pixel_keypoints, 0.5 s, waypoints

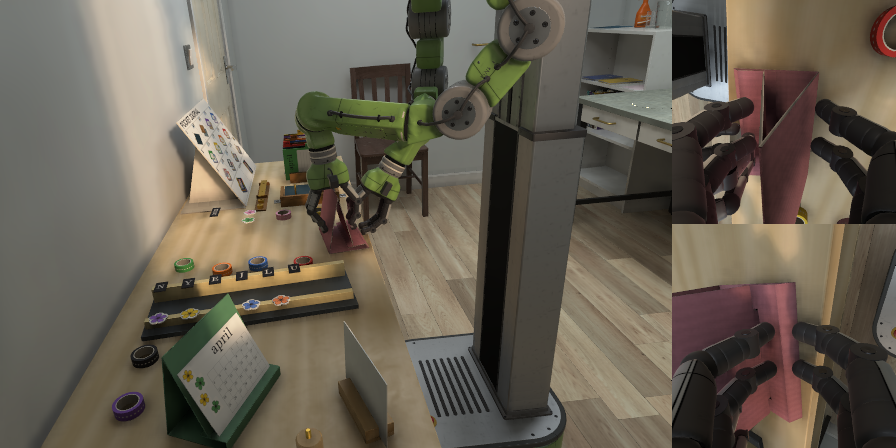R 56 0 1194, -47 84 29, 87 39 29, 13, tips 19 -15 147, 18 15 146, -18 15 147, -18 -15 146. L 2 -8 1117, 19 89 41, -96 24 -9, 49, tips 18 33 147, 18 -32 146, -18 -32 146, -18 33 146. Base. Camera 503, -7 -91 -40

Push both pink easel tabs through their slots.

R545437500517496501526502499t500500500i500500500m500500500r500500500 L475407496487480500506466495t500488500i500511500m500512500r500489500 B500500500
